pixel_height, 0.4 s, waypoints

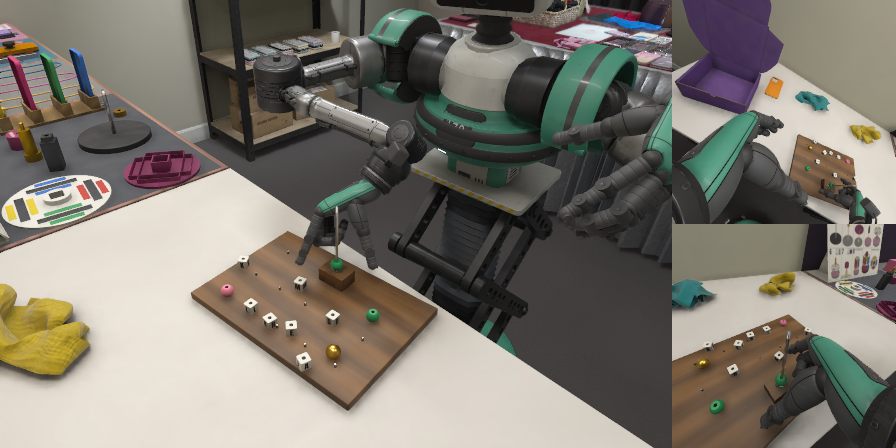R 0 500 620, -4 86 -51, -100 0 9, 72, tips 15 -12 123, 15 106 124, 6 43 74, -10 40 66, -21 39 59. L 251 256 465, -75 58 32, 18 -29 94, 96, tips 15 12 123, 21 -106 124, 4 -106 125, -13 -107 122, -28 -104 102. Camera 557, 0 57 82, 100 0 0

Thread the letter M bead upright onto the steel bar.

R335255059494490501481t500514501i500486501m500500500l500500500 L568173301
